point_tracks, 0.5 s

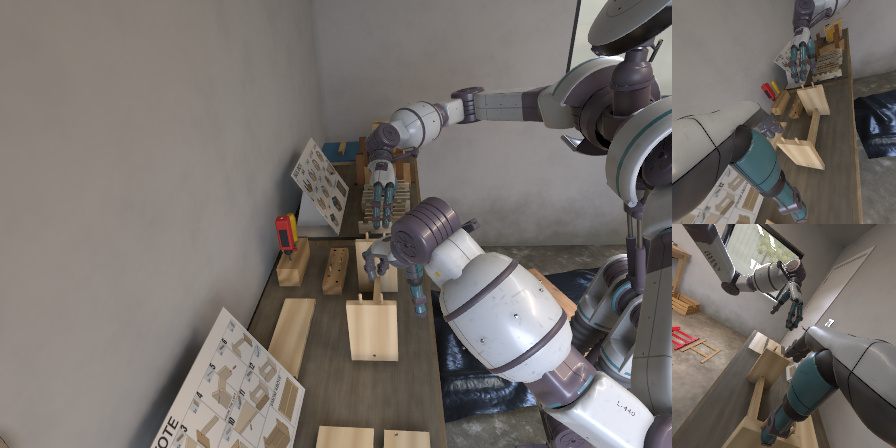R 138 -14 1213, 2 99 13, -22 13 -97, 119, tips 22 -14 152, 30 128 154, 6 130 155. L 128 132 895, 12 82 56, 50 44 -75, 119, tips 21 14 152, 30 -130 154, 6 -131 155. Base. Camera 1704, -9 -87 -49
0: (384.3, 174.6, 1.197)
1: (387.1, 215.0, 1.280)
2: (381.6, 221.0, 1.146)
3: (0.022, -0.014, 0.152)
4: (0.030, 0.128, 0.154)
5: (0.006, 0.130, 0.155)
10: (394.2, 240.9, 0.828)
11: (418.4, 306.9, 0.843)
12: (377.7, 269.7, 0.947)
13: (0.021, 0.014, 0.152)
14: (0.030, -0.130, 0.154)
15: (0.006, -0.131, 0.155)
base: (0.000, 0.000, 0.000)

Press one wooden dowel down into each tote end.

0: (384.9, 198.0, 1.240)
1: (387.0, 238.3, 1.312)
2: (385.1, 241.8, 1.175)
3: (0.021, -0.014, 0.152)
4: (0.030, 0.130, 0.154)
10: (383.5, 247.2, 0.909)
11: (392.2, 305.9, 0.949)
12: (382.9, 256.2, 1.044)
13: (0.022, 0.014, 0.151)
14: (0.029, -0.130, 0.154)
15: (0.006, -0.130, 0.154)
